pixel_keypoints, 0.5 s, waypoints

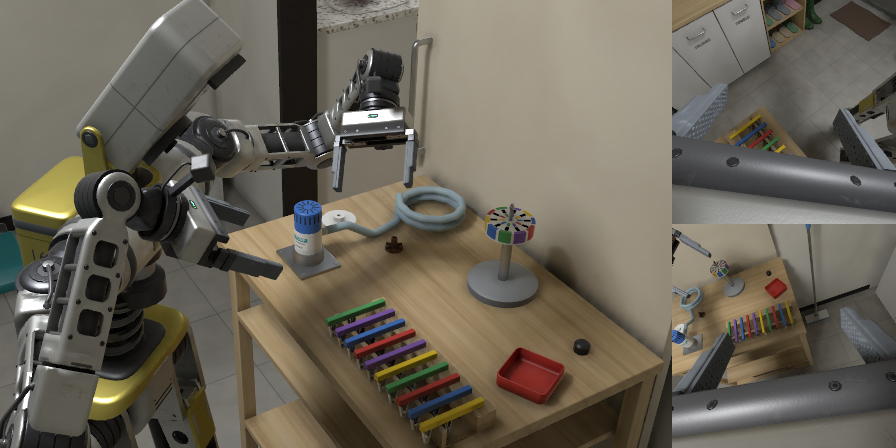R -104 23 1209, 75 26 61, 41 55 -73, 110. L 59 -69 1540, -9 93 -35, -93 4 36, 110. Base. Camera 1236, 1 -83 -55

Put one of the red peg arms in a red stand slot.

R338489500401485500436569500 L541337500 B567507626
